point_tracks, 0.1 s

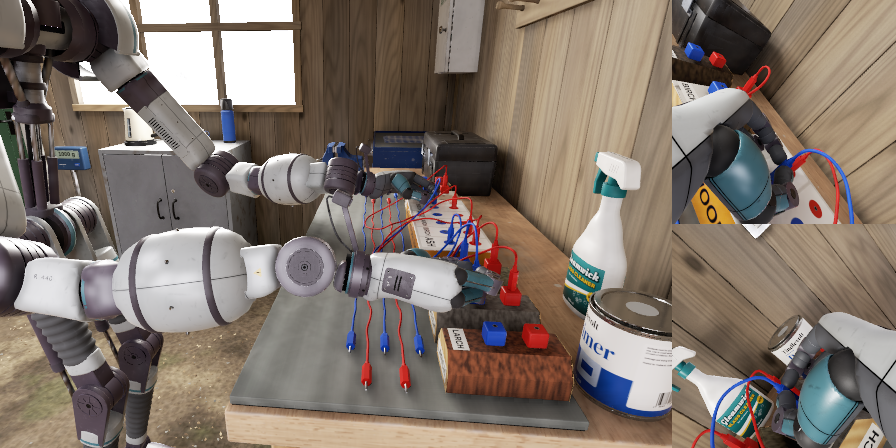R 209 72 590, 82 2 57, 54 27 -80, 0, tips 24 46 135, 27 71 136, 9 56 79. L 258 -64 1035, 79 48 -38, -55 28 -79, 0, tips 27 -46 134, 27 -71 136, 9 -56 78. Base. Camera 377, 0 -94 -33
0: (419.6, 276.9, 0.523)
1: (471.6, 269.7, 0.598)
2: (482.8, 274.8, 0.582)
3: (0.024, 0.046, 0.135)
4: (0.027, 0.071, 0.136)
5: (0.009, 0.056, 0.079)
10: (395.5, 177.8, 1.080)
11: (433.6, 199.1, 1.027)
12: (436.3, 197.3, 1.042)
13: (0.027, -0.046, 0.134)
14: (0.027, -0.071, 0.136)
15: (0.009, -0.056, 0.078)
base: (0.000, 0.000, 0.000)

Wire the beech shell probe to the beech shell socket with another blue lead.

0: (416.5, 283.9, 0.523)
1: (468.8, 276.8, 0.599)
2: (479.9, 282.0, 0.583)
3: (0.027, 0.067, 0.123)
4: (0.032, 0.049, 0.120)
5: (0.009, 0.056, 0.078)
10: (396.0, 178.9, 1.081)
11: (433.9, 200.7, 1.028)
12: (436.6, 198.8, 1.044)
13: (0.028, -0.067, 0.121)
14: (0.032, -0.048, 0.118)
